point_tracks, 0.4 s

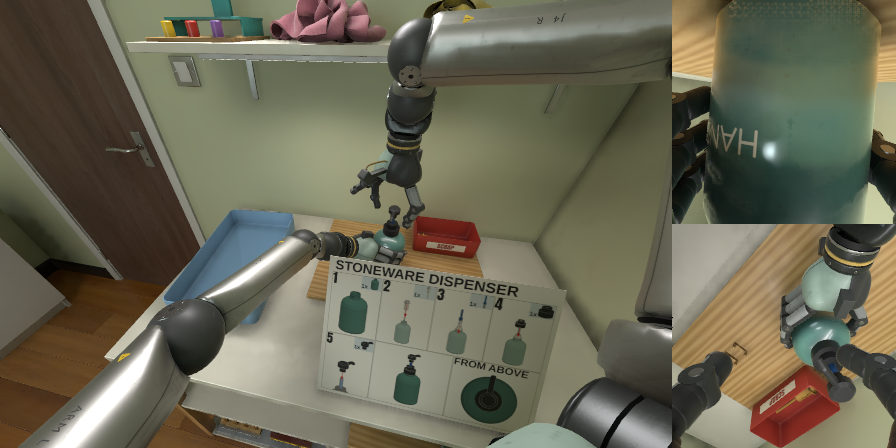R 124 -28 557, 1 75 66, -61 -52 60, 69, tips 0 -44 145, 23 103 129, 0 42 146, -23 102 129. L 161 76 772, 80 9 59, -46 -54 70, 89, tips 0 57 145, 23 -50 146, 0 -49 146, -23 -49 147. Base. Head -20 38. Camera 623, 0 -79 -62
0: (399.1, 161.4, 0.478)
1: (406.2, 220.8, 0.530)
2: (376.4, 201.4, 0.584)
3: (0.000, -0.044, 0.145)
4: (0.023, 0.103, 0.129)
5: (0.000, 0.042, 0.146)
6: (-0.023, 0.102, 0.129)
10: (358.3, 246.6, 0.701)
11: (377.1, 237.6, 0.810)
12: (398.6, 259.0, 0.734)
13: (0.000, 0.057, 0.145)
14: (0.023, -0.050, 0.146)
15: (0.000, -0.049, 0.146)
16: (-0.023, -0.049, 0.147)
base: (0.000, 0.000, 0.000)
head: (-0.350, 0.659)

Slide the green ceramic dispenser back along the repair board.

0: (399.1, 161.4, 0.478)
1: (406.3, 221.0, 0.530)
2: (376.3, 201.3, 0.584)
3: (0.000, -0.045, 0.145)
5: (0.000, 0.043, 0.146)
10: (358.2, 247.0, 0.701)
11: (375.7, 236.8, 0.815)
12: (399.8, 260.9, 0.729)
13: (0.000, 0.064, 0.144)
14: (0.023, -0.058, 0.146)
15: (0.000, -0.058, 0.146)
16: (-0.023, -0.057, 0.147)
head: (-0.347, 0.661)
